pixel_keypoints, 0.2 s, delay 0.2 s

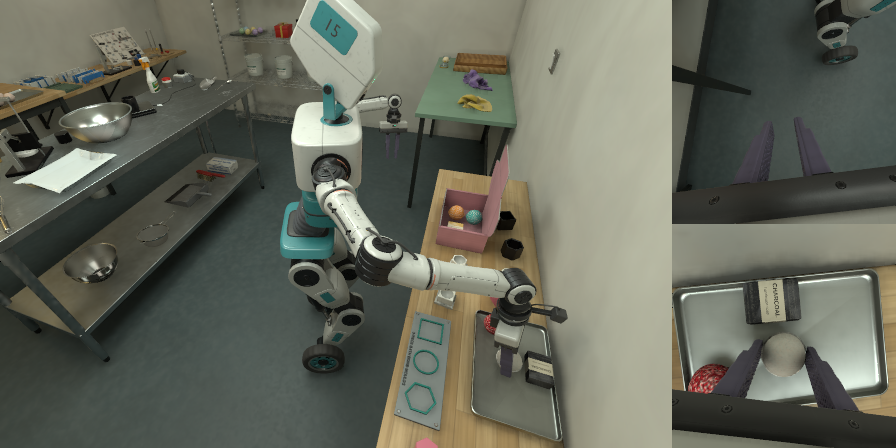R 440 345 837, 22 82 52, -56 55 -62, 61. L 278 -342 1653, 2 88 48, -100 3 0, 30. Base. Camera 852, -3 -76 -65

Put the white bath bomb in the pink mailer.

R675635471676667471668701475 L556361500549397500559397500 B500500500
